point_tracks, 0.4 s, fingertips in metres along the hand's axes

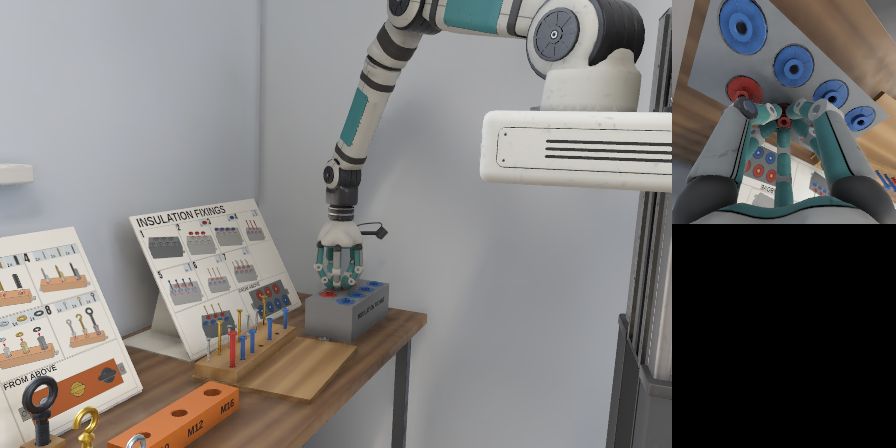R 7 137 1314, -3 99 15, -69 9 -72, 21, tips 0 -19 146, 17 -6 146, 11 15 146, -11 15 146, -17 -6 146. Base. Camera 432, 3 -99 -15
0: (339.6, 230.9, 1.295)
1: (343.8, 280.2, 1.328)
2: (331.9, 283.1, 1.299)
3 thumb: (0.000, -0.019, 0.146)
4 index: (0.017, -0.006, 0.146)
5 middle: (0.011, 0.015, 0.146)
6 ring: (-0.011, 0.015, 0.146)
7 little: (-0.017, -0.006, 0.146)
base: (0.000, 0.000, 0.000)

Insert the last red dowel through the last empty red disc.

0: (339.6, 223.6, 1.291)
1: (344.7, 273.0, 1.326)
2: (330.9, 276.1, 1.292)
3 thumb: (0.000, -0.021, 0.146)
4 index: (0.021, -0.007, 0.146)
5 middle: (0.012, 0.017, 0.146)
6 ring: (-0.013, 0.017, 0.146)
7 little: (-0.020, -0.007, 0.146)
base: (0.000, 0.000, 0.001)
